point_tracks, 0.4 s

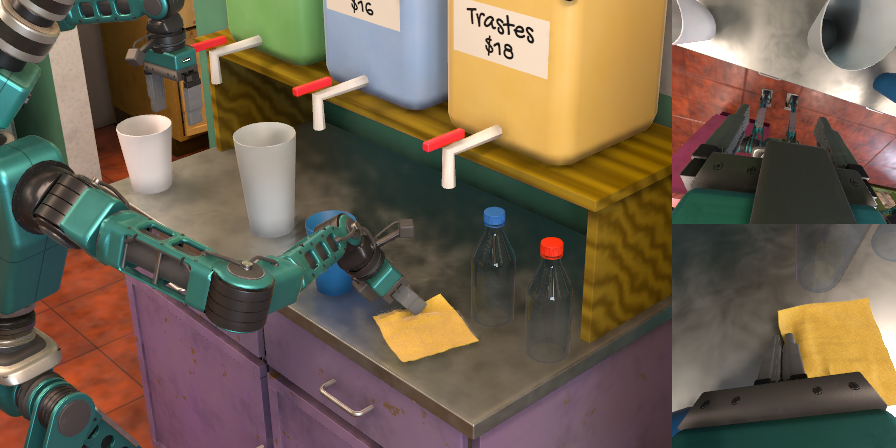R 134 135 1907, 63 55 54, 37 40 -84, 6. L -294 -209 2060, 5 88 47, 72 29 -63, 94. Camera 1841, -5 -88 -47
0: (370.0, 265.0, 1.842)
1: (410.2, 299.0, 1.918)
2: (416.9, 306.1, 1.896)
10: (167.5, 47.2, 2.004)
11: (195.3, 116.7, 2.024)
12: (156.0, 102.5, 2.096)

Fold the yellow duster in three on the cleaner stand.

0: (371.2, 268.7, 1.840)
1: (411.5, 303.2, 1.915)
2: (416.9, 309.1, 1.897)
10: (167.9, 47.2, 2.004)
11: (195.7, 116.7, 2.024)
12: (156.4, 102.5, 2.096)
